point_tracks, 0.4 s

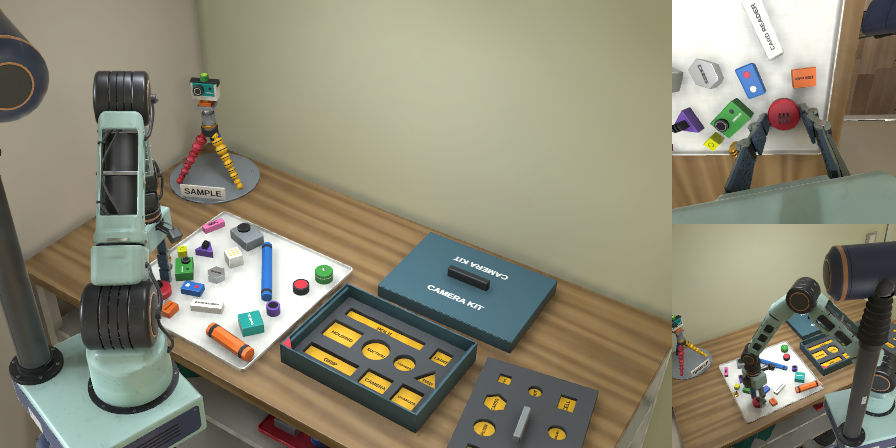R -397 130 1958, 1 81 59, -36 56 -75, 53. Base. Camera 1307, -1 -80 -59
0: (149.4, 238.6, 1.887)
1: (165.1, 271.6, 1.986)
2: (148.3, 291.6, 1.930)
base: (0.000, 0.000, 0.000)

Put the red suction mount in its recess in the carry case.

0: (157.8, 217.4, 1.840)
1: (172.4, 253.4, 1.936)
2: (157.5, 270.9, 1.887)
